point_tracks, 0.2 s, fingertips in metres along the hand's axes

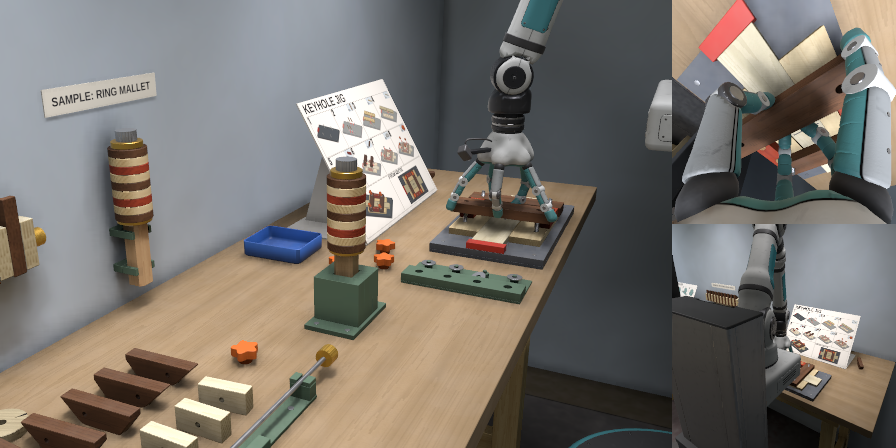R 322 -33 1340, 1 95 32, 44 -29 85, 44, tips 0 -31 145, 92 -33 143, 16 25 145, -16 24 145, -99 -34 140. Base. Camera 1309, -1 -95 -32
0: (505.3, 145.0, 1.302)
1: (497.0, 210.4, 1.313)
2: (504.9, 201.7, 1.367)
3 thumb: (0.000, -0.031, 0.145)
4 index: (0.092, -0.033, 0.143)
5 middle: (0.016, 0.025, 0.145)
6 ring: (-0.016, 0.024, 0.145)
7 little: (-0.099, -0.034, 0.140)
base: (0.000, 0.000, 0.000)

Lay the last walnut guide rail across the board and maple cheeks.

0: (505.2, 146.4, 1.303)
1: (497.9, 210.7, 1.320)
2: (503.8, 204.0, 1.361)
3 thumb: (0.000, -0.002, 0.129)
4 index: (0.090, -0.029, 0.145)
5 middle: (0.019, -0.001, 0.134)
6 ring: (-0.017, -0.002, 0.134)
7 little: (-0.100, -0.032, 0.140)
